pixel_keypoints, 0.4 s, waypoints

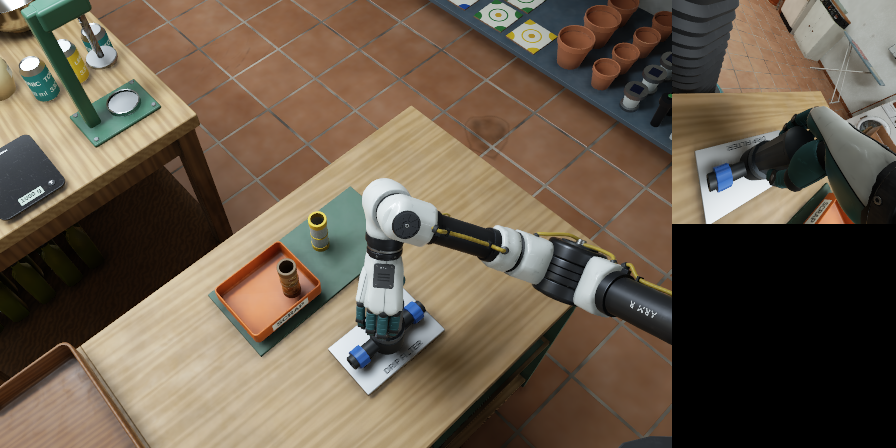R 95 162 1103, 5 54 84, -11 84 -53, 49, tips 15 13 125, 21 77 126, 4 77 126, -13 75 121, -28 76 109. Base. Camera 2012, -5 -53 -84

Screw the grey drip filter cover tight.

R554589500553613496551653505t502532492i500488497m500494496r500501500l500503500 B500500500
